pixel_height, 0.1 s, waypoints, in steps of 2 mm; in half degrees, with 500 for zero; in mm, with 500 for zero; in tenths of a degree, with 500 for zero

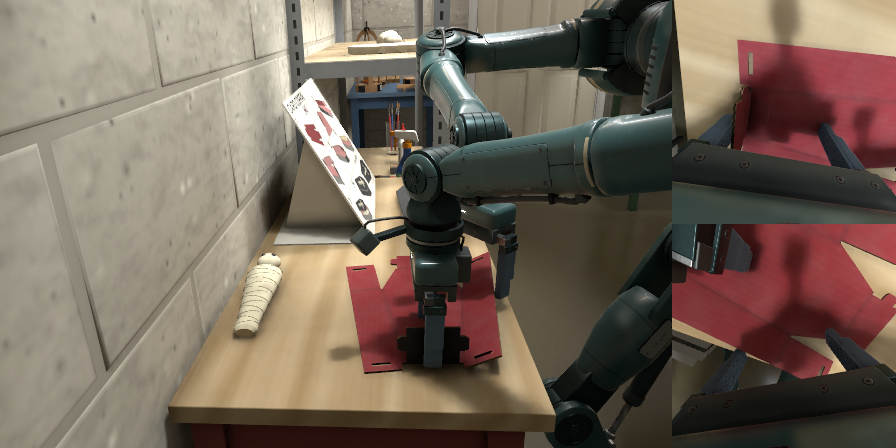R 180 362 719, -1 100 4, -55 -4 83, 110. L 98 377 590, -3 100 0, 8 0 100, 100. Base. Camera 1192, -2 35 93, 100 5 0

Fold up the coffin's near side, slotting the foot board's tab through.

R461269418501505502500 L433341400495502497499 B500500500
